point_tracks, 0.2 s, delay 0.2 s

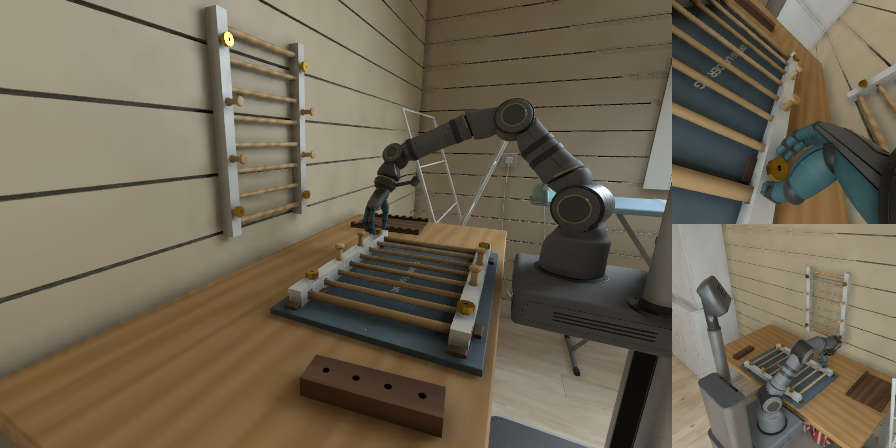R 123 11 959, 10 94 33, -76 28 -59, 37, tips 13 15 105, 20 64 105, 6 64 105. Base. Camera 309, 0 -97 -24
0: (374.5, 186.7, 0.920)
1: (383.6, 224.1, 0.976)
2: (370.3, 229.8, 0.943)
3: (0.013, 0.015, 0.105)
4: (0.020, 0.064, 0.105)
5: (0.006, 0.064, 0.105)
base: (0.000, 0.000, 0.000)

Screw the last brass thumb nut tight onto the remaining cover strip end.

0: (380.1, 188.1, 0.914)
1: (375.1, 224.4, 0.985)
2: (379.7, 231.9, 0.932)
3: (0.012, 0.014, 0.105)
